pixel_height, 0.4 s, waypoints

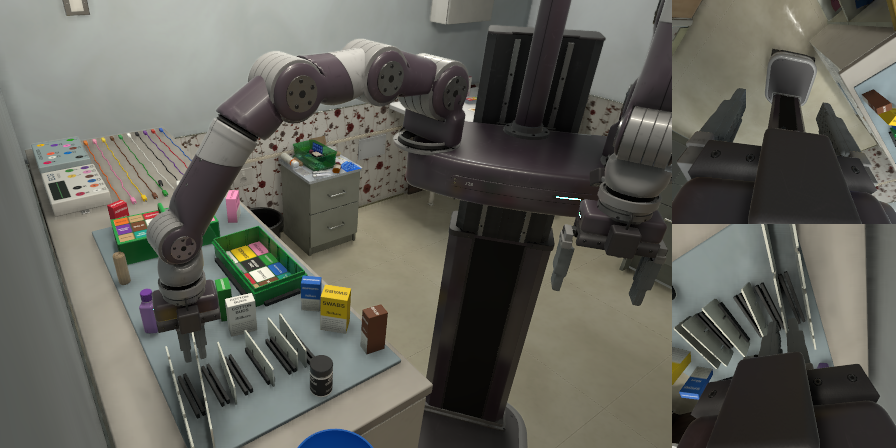R -227 600 598, 0 100 0, -93 0 -36, 13. L 381 419 554, 0 100 0, -96 0 29, 94. Base. Camera 718, 1 50 86, 100 -2 0

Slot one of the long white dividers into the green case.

R200377050500500500500 L595285299500500500500 B500500500
